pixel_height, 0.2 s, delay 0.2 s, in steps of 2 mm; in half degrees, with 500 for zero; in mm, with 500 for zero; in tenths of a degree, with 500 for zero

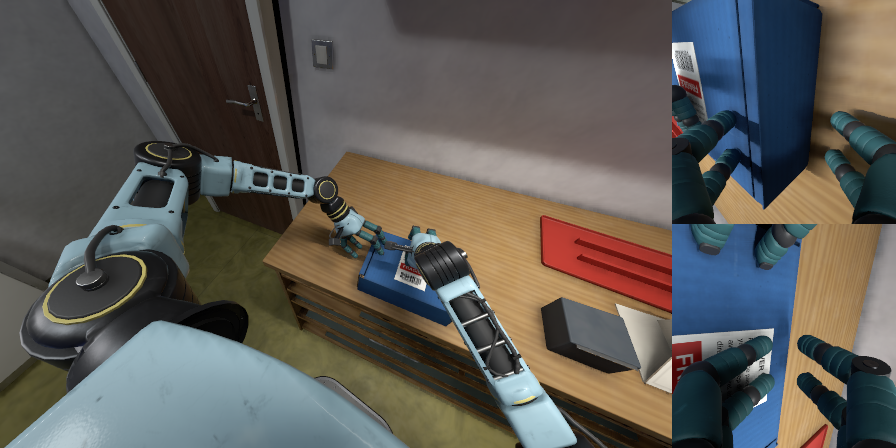R 218 496 350, 17 71 69, 18 -71 68, 19, tips 18 -17 130, 19 19 131, -19 19 131, -19 -16 131. L 94 539 372, 59 76 -27, -69 65 31, 76, tips 19 46 131, 19 -46 131, -19 -47 131, -19 45 132. Base. Camera 1417, 0 76 65, 100 0 0

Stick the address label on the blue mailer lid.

R410264459500500500504t500496501i500500500m500500499r500496501 L367248438500500501496t500500500i500504500m500504500r500500500 B500500500
